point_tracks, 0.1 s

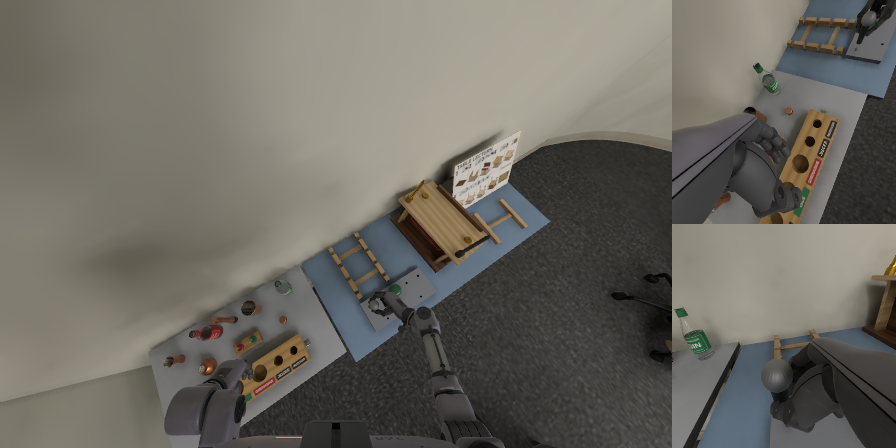R 151 332 910, -67 40 63, -18 -91 38, 15, tips 15 31 124, 22 62 126, 5 62 125, -12 41 57, -27 39 53. L -263 465 639, 3 82 57, 1 57 -82, 42, tips 15 -19 124, 23 -75 126, 5 -75 125, -11 -40 66, -27 -37 59. Base. Head 0 67. Camera 1074, 0 -39 -92
0: (397.0, 299.3, 0.835)
1: (373.2, 309.3, 0.903)
2: (371.1, 300.2, 0.917)
3: (0.015, 0.031, 0.124)
4: (0.022, 0.062, 0.126)
5: (0.005, 0.062, 0.125)
6: (-0.012, 0.041, 0.057)
7: (-0.027, 0.039, 0.053)
10: (230.2, 367.1, 0.570)
11: (239.2, 399.4, 0.613)
12: (246.3, 374.0, 0.664)
13: (0.015, -0.019, 0.124)
14: (0.023, -0.075, 0.126)
15: (0.005, -0.075, 0.125)
16: (-0.011, -0.040, 0.066)
17: (-0.027, -0.037, 0.059)
base: (0.000, 0.000, 0.000)
head: (0.000, 1.169)

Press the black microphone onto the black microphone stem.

0: (397.1, 299.3, 0.833)
1: (372.8, 307.4, 0.905)
2: (371.6, 302.0, 0.913)
3: (0.018, 0.054, 0.116)
4: (0.021, 0.049, 0.122)
5: (0.005, 0.050, 0.120)
6: (-0.011, 0.041, 0.057)
7: (-0.027, 0.040, 0.051)
10: (230.2, 367.1, 0.570)
11: (239.2, 399.4, 0.613)
12: (246.2, 374.0, 0.664)
14: (0.023, -0.076, 0.126)
15: (0.005, -0.076, 0.126)
head: (0.002, 1.169)
